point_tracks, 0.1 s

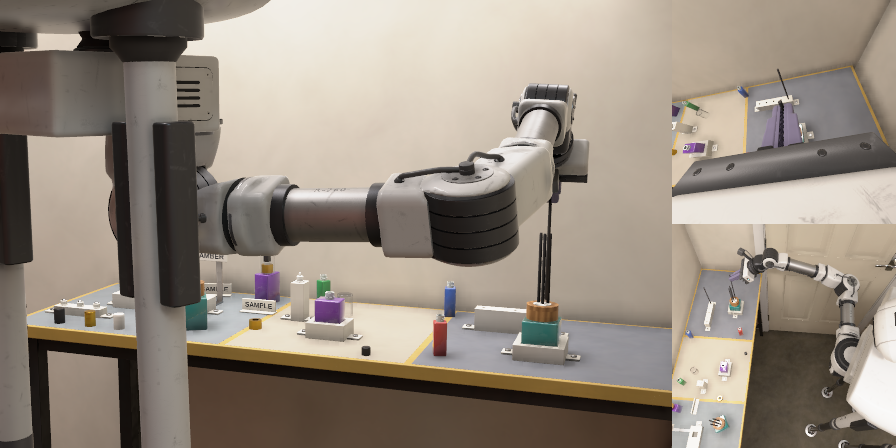R 332 -47 1414, 22 48 85, 96 5 -28, 3. Base. Camera 422, 0 -99 -14
0: (547.6, 150.1, 1.312)
1: (541.8, 192.4, 1.417)
2: (557.1, 193.1, 1.411)
base: (0.000, 0.000, 0.000)

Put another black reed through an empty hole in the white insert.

0: (547.4, 154.3, 1.313)
1: (542.7, 196.3, 1.418)
2: (556.0, 196.9, 1.412)
